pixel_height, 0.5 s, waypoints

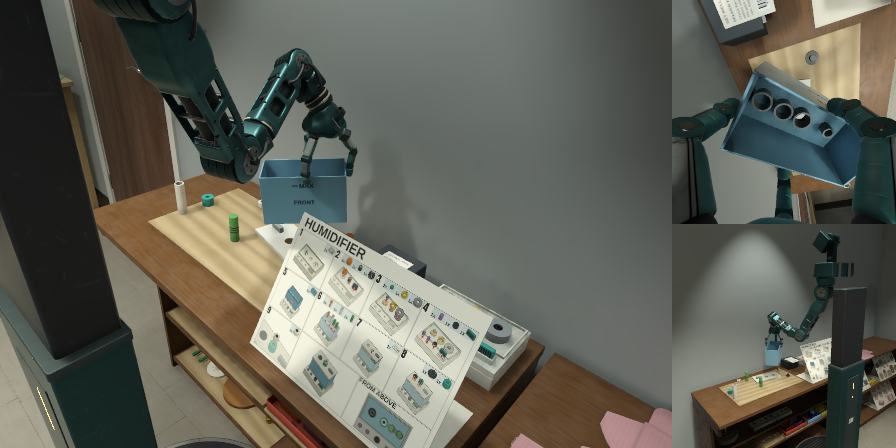R -10 485 1036, -2 100 1, -100 -2 0, 111, tips 0 -64 153, 55 32 153, -55 32 153. Base. Camera 752, 3 52 85, 100 -5 0

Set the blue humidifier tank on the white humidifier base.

R392186290495496502485t500517500i475485499m527488499 B500500500
